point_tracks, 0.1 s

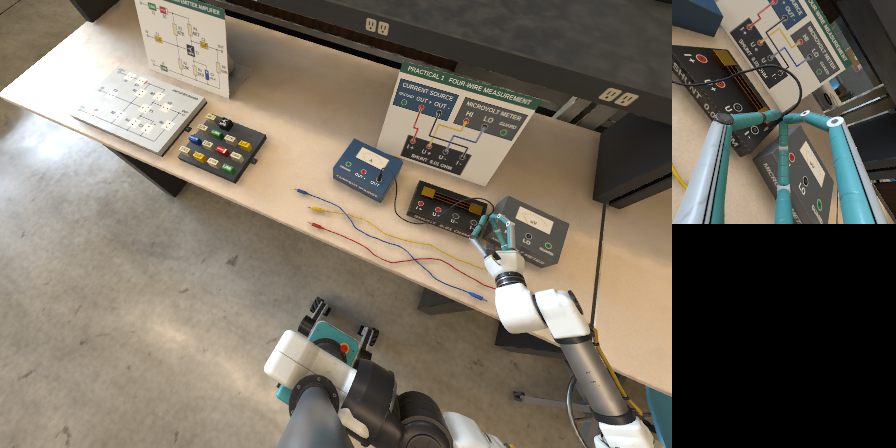R 449 -17 768, 18 -72 67, 94 -7 -32, 5, tips 0 -13 199, 2 4 196, -8 4 198. Base. Camera 849, -1 -36 -93
0: (499.4, 249.7, 0.687)
1: (484.7, 217.5, 0.772)
2: (494.3, 216.9, 0.764)
3: (0.000, -0.013, 0.199)
4: (0.002, 0.004, 0.196)
5: (-0.008, 0.004, 0.198)
base: (0.000, 0.000, 0.000)

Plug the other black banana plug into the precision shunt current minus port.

0: (494.1, 246.5, 0.719)
1: (481.1, 215.4, 0.802)
2: (489.0, 215.6, 0.797)
3: (0.000, 0.005, 0.193)
4: (0.003, -0.008, 0.194)
5: (-0.002, -0.008, 0.194)
